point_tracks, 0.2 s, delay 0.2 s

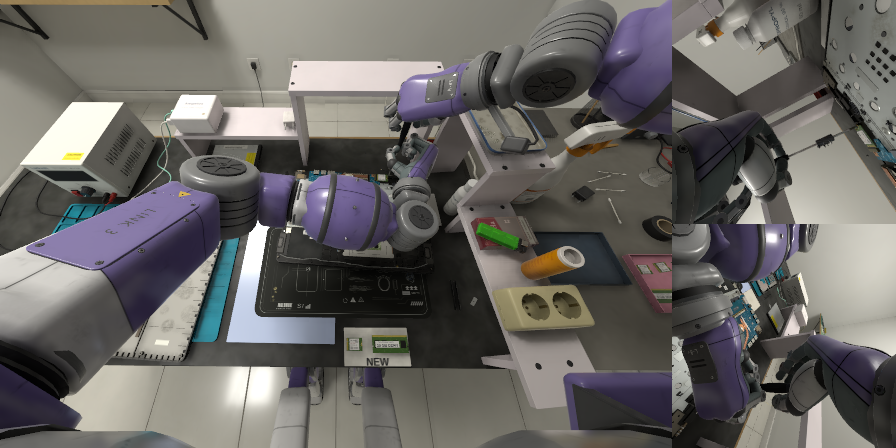R 141 -196 434, 7 -15 99, -99 -9 5, 21, tips 15 29 124, 24 65 125, 6 65 125, -10 40 66. L 134 -178 498, -43 -75 50, -89 43 -13, 0, tips 17 -40 105, 19 -57 107, 7 -44 63, -10 -42 56. Base. Head 0 63. Camera 500, 0 -45 -89
0: (429.2, 96.8, 0.316)
1: (418.3, 122.6, 0.433)
2: (397.1, 121.2, 0.435)
3: (0.015, 0.029, 0.124)
4: (0.024, 0.065, 0.125)
5: (0.006, 0.065, 0.125)
6: (-0.010, 0.040, 0.066)
10: (430.2, 177.5, 0.437)
11: (391.3, 144.5, 0.497)
12: (399.0, 141.0, 0.499)
13: (0.017, -0.040, 0.105)
14: (0.019, -0.057, 0.107)
15: (0.007, -0.044, 0.063)
16: (-0.010, -0.042, 0.056)
base: (0.000, 0.000, 0.000)
head: (-0.001, 1.099)

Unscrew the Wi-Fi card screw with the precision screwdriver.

0: (405.6, 91.3, 0.321)
1: (416.7, 125.5, 0.430)
2: (397.5, 117.6, 0.440)
3: (0.015, 0.030, 0.124)
5: (0.006, 0.064, 0.125)
10: (430.2, 177.7, 0.438)
11: (391.3, 144.8, 0.497)
12: (399.1, 141.2, 0.500)
13: (0.022, -0.065, 0.085)
14: (0.025, -0.032, 0.086)
16: (-0.010, -0.042, 0.057)
head: (-0.002, 1.097)
